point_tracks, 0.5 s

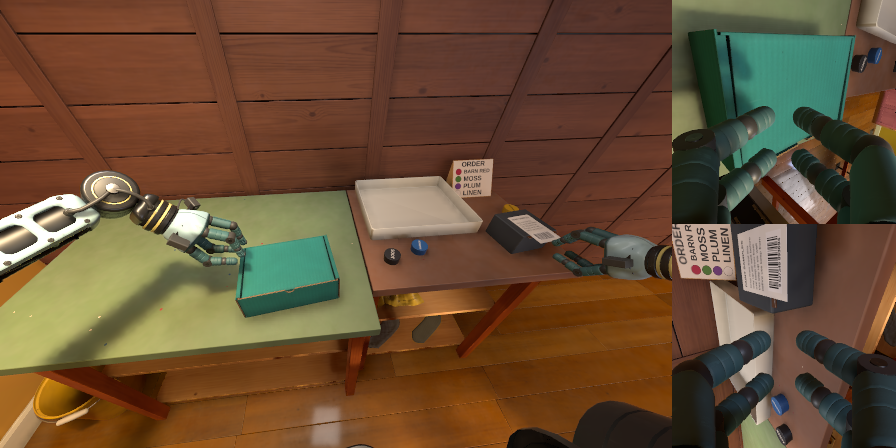R 544 59 530, -20 -6 98, 13 99 8, 17, tips 19 -17 131, 19 16 131, -19 16 131, -19 -16 131. L -220 58 494, 65 47 60, 73 -62 -30, 12, tips 19 14 131, 19 -14 131, -19 -14 131, -19 14 131. Base. Head -13 40. Camera 511, 0 -76 -64
0: (643.3, 258.5, 0.412)
1: (564.6, 240.1, 0.528)
2: (565.3, 255.4, 0.531)
3: (0.019, -0.017, 0.131)
4: (0.019, 0.016, 0.131)
5: (-0.019, 0.016, 0.131)
6: (-0.019, -0.016, 0.131)
10: (176.7, 223.9, 0.422)
11: (239.3, 245.1, 0.489)
12: (230.8, 253.5, 0.499)
13: (0.019, 0.014, 0.131)
14: (0.019, -0.014, 0.131)
15: (-0.019, -0.014, 0.131)
16: (-0.019, 0.014, 0.131)
base: (0.000, 0.000, 0.000)
head: (-0.224, 0.699)

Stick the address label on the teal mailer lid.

0: (647.8, 261.8, 0.454)
1: (575.3, 239.3, 0.567)
2: (574.0, 253.5, 0.574)
5: (-0.019, 0.017, 0.131)
6: (-0.019, -0.017, 0.130)
10: (177.0, 223.8, 0.423)
11: (239.6, 245.0, 0.489)
12: (231.0, 253.5, 0.499)
